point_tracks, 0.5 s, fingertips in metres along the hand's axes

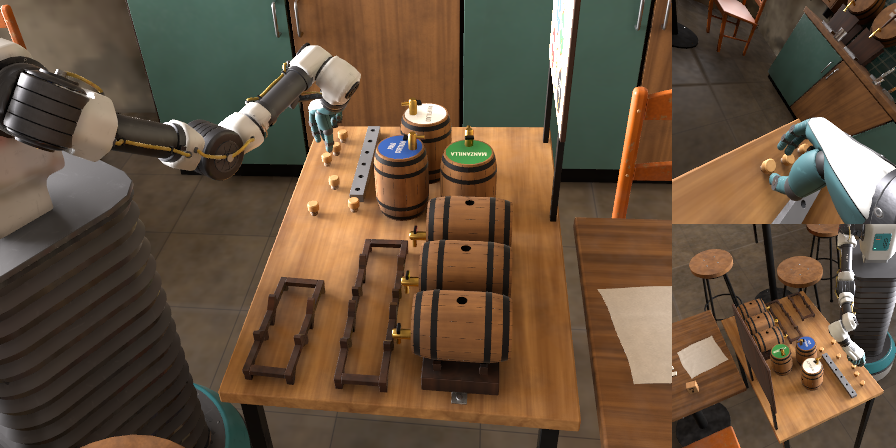R -25 -189 1665, 10 79 61, -36 -54 76, 36, tips 15 21 124, 23 72 125, 6 72 125, -10 40 66, -21 39 59. Base. Camera 918, -10 -79 -60
0: (318.1, 93.3, 1.592)
1: (328.3, 146.0, 1.644)
2: (319.9, 135.0, 1.686)
3 thumb: (0.015, 0.021, 0.124)
4 index: (0.023, 0.072, 0.125)
5 middle: (0.006, 0.072, 0.125)
6 ring: (-0.010, 0.040, 0.066)
7 little: (-0.021, 0.039, 0.059)
base: (0.000, 0.000, 0.000)

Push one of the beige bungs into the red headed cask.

0: (319.8, 107.7, 1.615)
1: (329.5, 159.4, 1.665)
2: (321.3, 148.3, 1.708)
